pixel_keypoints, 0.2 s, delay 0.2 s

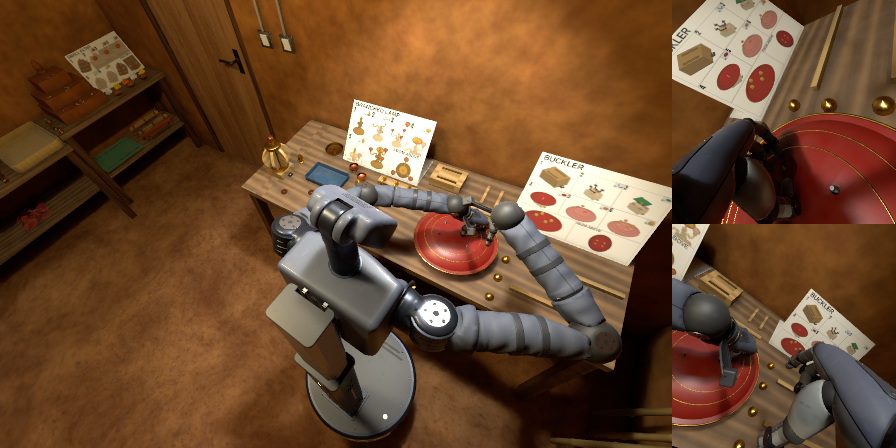R 487 19 979, 12 59 80, 61 -68 41, 61, tips 15 -5 124, 15 98 126, 6 44 75, -10 40 66, -21 39 59. L 536 39 1251, 12 59 80, -97 22 -2, 18, tips 17 -23 107, 17 -69 108, 6 -44 65, -10 -42 58, -22 -41 52. Base. Camera 1165, -12 -59 -80

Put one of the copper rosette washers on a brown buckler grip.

R670471500651524498664494502t500500500i500500500m500500500r500500501l501500499 L643486500630515500641511500t499503500i500497500m500500500r500500500l500500500 B500500500
